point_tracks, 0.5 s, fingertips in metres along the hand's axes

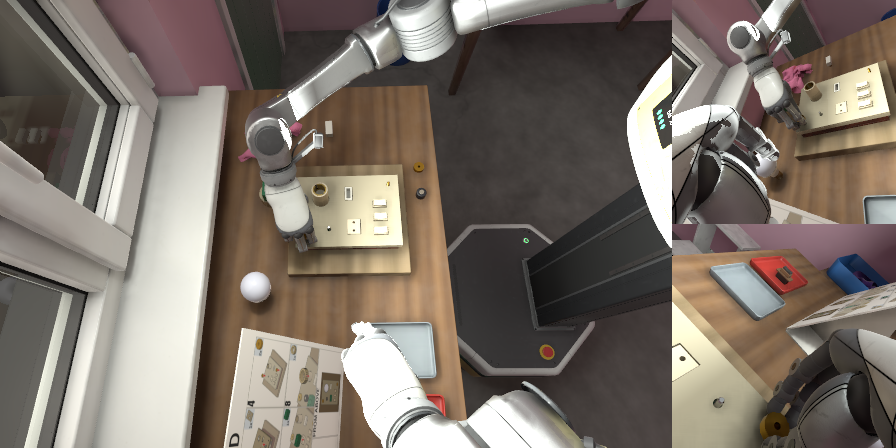R -68 16 835, 2 37 93, 26 89 -37, 16, tips 16 34 134, 26 67 136, 6 66 135, -11 47 60. L 61 197 547, 3 37 93, 50 80 -33, 74, tips 9 10 133, 16 -112 134, 6 -47 80, -11 -43 71. Base. Camera 871, -3 -37 -93
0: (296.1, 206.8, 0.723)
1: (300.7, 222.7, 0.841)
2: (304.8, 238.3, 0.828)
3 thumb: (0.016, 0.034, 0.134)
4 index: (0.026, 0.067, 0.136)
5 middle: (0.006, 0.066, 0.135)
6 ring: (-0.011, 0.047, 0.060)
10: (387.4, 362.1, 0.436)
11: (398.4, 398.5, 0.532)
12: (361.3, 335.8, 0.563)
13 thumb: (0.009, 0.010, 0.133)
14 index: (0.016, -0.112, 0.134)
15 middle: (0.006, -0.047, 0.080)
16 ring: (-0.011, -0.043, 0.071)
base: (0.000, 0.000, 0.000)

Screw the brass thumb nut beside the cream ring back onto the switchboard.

0: (296.5, 208.3, 0.729)
1: (301.7, 226.9, 0.845)
2: (304.1, 236.1, 0.837)
3 thumb: (0.015, 0.050, 0.129)
4 index: (0.024, 0.058, 0.133)
5 middle: (0.006, 0.061, 0.133)
6 ring: (-0.011, 0.046, 0.060)
10: (387.4, 362.3, 0.436)
11: (398.4, 398.6, 0.532)
12: (361.3, 335.9, 0.563)
16 ring: (-0.011, -0.044, 0.071)
